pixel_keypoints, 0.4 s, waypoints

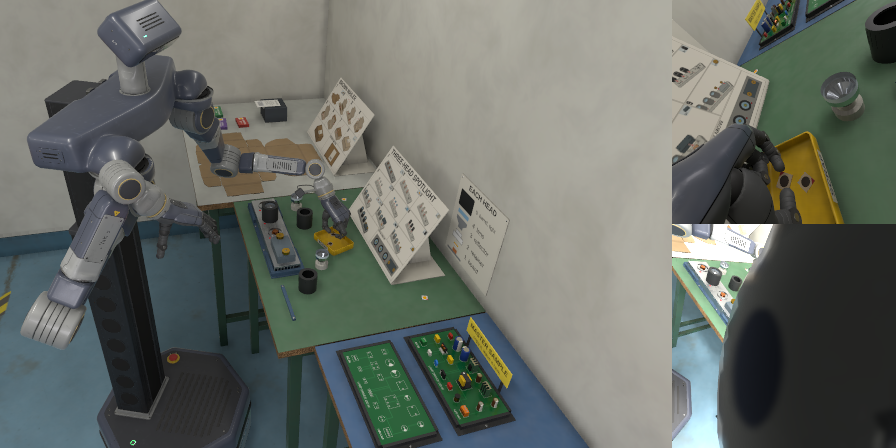R -336 44 1185, -6 81 58, 76 -34 56, 96, tips 15 -12 123, 21 106 124, 4 106 125, -13 107 122, -28 104 102. L -9 41 1812, -7 82 57, -75 -42 51, 11, tips 17 -28 106, 18 -64 107, 6 -44 65, -10 -42 58, -22 -41 53. Base. Camera 1106, 7 -82 -57

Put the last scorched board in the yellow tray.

R344461500t500500500i500500500r500500500 L504475509499517507504521510t500499499i501503499m500500502r500501501l500500500 B500500500
